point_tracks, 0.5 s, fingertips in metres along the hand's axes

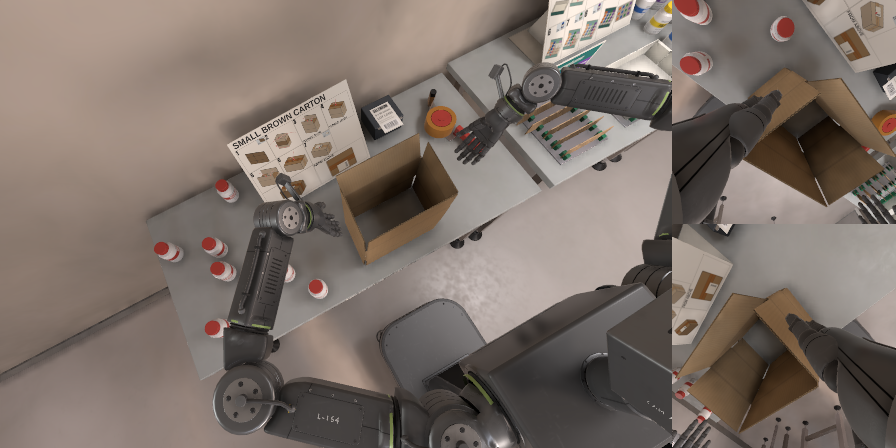R 286 -188 762, -84 52 15, 27 17 95, 24, tips 47 87 63, 23 120 82, 4 129 85, -15 122 82, -33 103 72. L 25 -49 737, 87 -38 31, 15 -39 -91, 25, tips 46 -87 63, 23 -120 81, 4 -128 86, -15 -122 81, -34 -103 71. Base. Camera 1061, -8 -32 -95
0: (500.1, 116.0, 0.745)
1: (455.0, 140.6, 0.741)
2: (453.5, 148.1, 0.784)
3 thumb: (0.047, 0.087, 0.063)
4 index: (0.023, 0.120, 0.082)
5 middle: (0.004, 0.129, 0.085)
6 ring: (-0.015, 0.122, 0.082)
7 little: (-0.033, 0.103, 0.072)
10: (298.7, 221.4, 0.700)
11: (347.4, 197.3, 0.717)
12: (343.9, 206.0, 0.757)
13 thumb: (0.046, -0.087, 0.063)
14 index: (0.023, -0.120, 0.081)
15 middle: (0.004, -0.128, 0.086)
16 ring: (-0.015, -0.122, 0.081)
17 little: (-0.034, -0.103, 0.071)
base: (0.000, 0.000, 0.000)

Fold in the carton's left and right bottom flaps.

0: (465.2, 148.8, 0.776)
1: (421.1, 172.9, 0.778)
2: (420.9, 176.1, 0.822)
3 thumb: (0.046, 0.087, 0.062)
4 index: (0.023, 0.120, 0.081)
5 middle: (0.004, 0.128, 0.086)
10: (340.1, 213.8, 0.748)
11: (384.0, 191.9, 0.771)
12: (377.1, 198.7, 0.812)
16 ring: (-0.015, -0.124, 0.080)
